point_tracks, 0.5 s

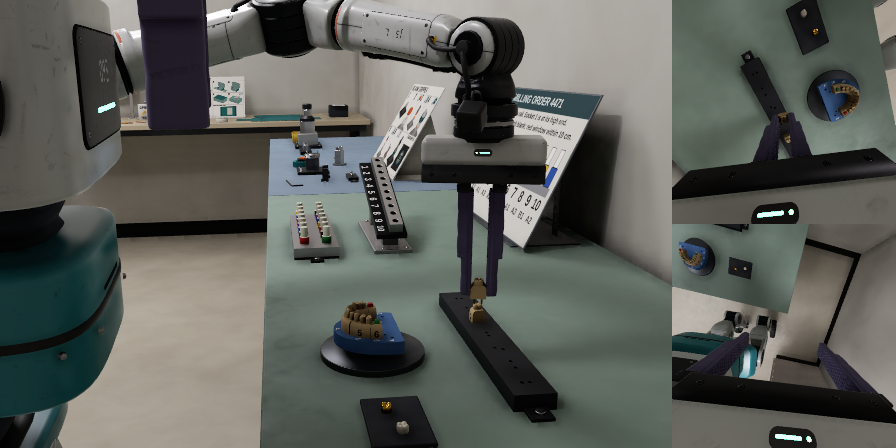R -78 -67 345, 1 97 24, 17 23 -96, 128. L 162 67 760, 2 97 23, -98 -3 20, 16. Base. Camera 336, -2 -97 -23
0: (166.6, -164.8, 0.317)
1: (188.9, 87.5, 0.416)
2: (176.2, 100.1, 0.275)
10: (481.0, 177.6, 0.732)
11: (461.4, 281.1, 0.763)
12: (494.0, 282.7, 0.756)
base: (0.000, 0.000, 0.000)

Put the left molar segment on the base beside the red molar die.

10: (436.6, 174.8, 0.752)
11: (425.0, 274.0, 0.790)
12: (444.4, 279.2, 0.770)
